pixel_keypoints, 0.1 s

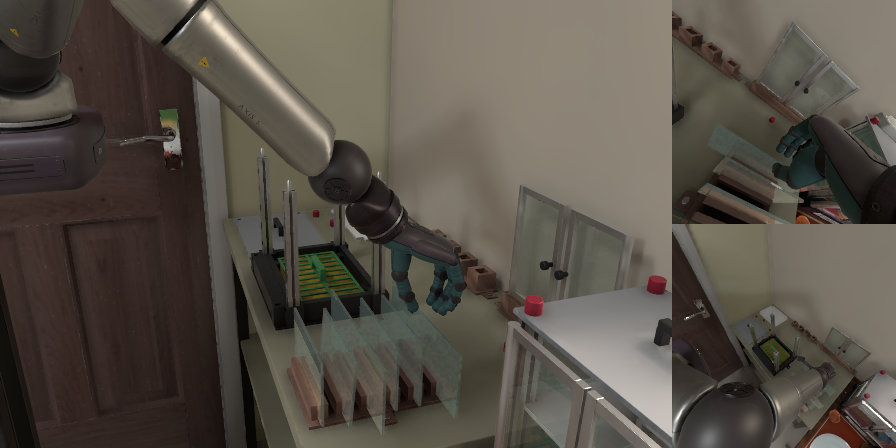R 122 107 803, 6 93 37, 95 -16 25, 15, tips 15 32 124, 21 62 125, 4 62 125, -12 62 122, -28 65 109. Base. Camera 506, -1 -94 -35

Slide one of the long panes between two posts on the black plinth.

R584518511575638511595631510t500500500i499500500r500501500l500500500 B500500500
